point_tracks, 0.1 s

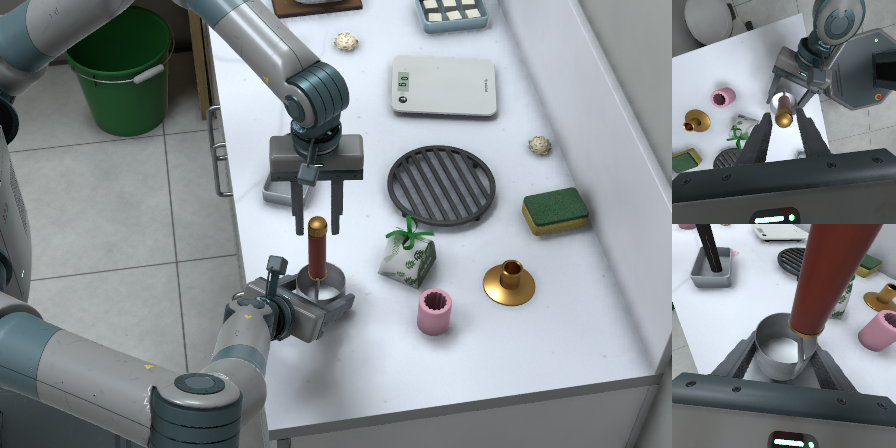R -19 110 1848, 42 -16 89, 86 39 -34, 79. L -28 0 1669, 0 66 76, -100 2 -2, 41. Camera 1495, 1 -65 -76
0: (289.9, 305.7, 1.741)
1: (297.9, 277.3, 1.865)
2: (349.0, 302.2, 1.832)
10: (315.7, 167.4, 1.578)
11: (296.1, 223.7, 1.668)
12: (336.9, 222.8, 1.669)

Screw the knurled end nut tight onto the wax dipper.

0: (290.0, 305.6, 1.741)
1: (300.3, 278.7, 1.863)
2: (346.4, 301.0, 1.833)
10: (315.8, 167.4, 1.578)
11: (296.1, 222.1, 1.670)
12: (336.8, 224.4, 1.667)
